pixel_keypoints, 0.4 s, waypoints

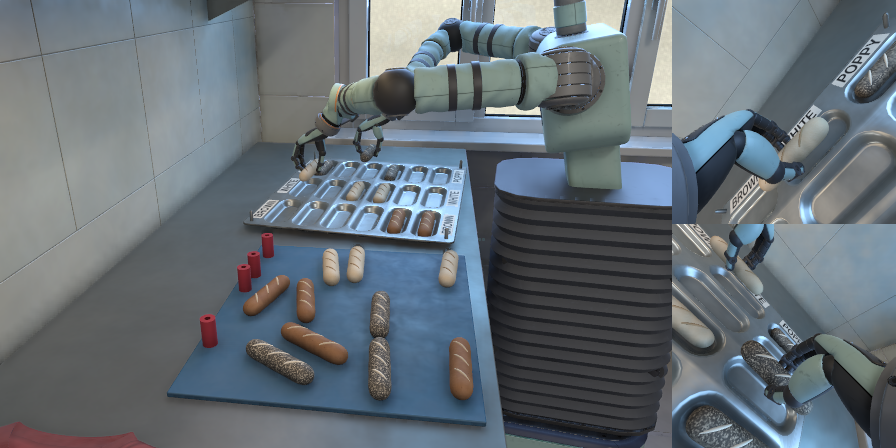R 91 -199 1600, 1 92 39, -97 -9 24, 25, tips 13 20 104, 17 57 105, 3 58 105. L -65 -144 1472, 2 92 38, 94 11 -31, 26, tips 14 -19 105, 18 -57 106, 3 -58 105. Base. Camera 1270, -1 -92 -39

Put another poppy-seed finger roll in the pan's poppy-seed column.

R533343518537406519527405516t499503500i501498500m500499500 L467361522474429525464428520t500497499i500503499m500500500 B500500499
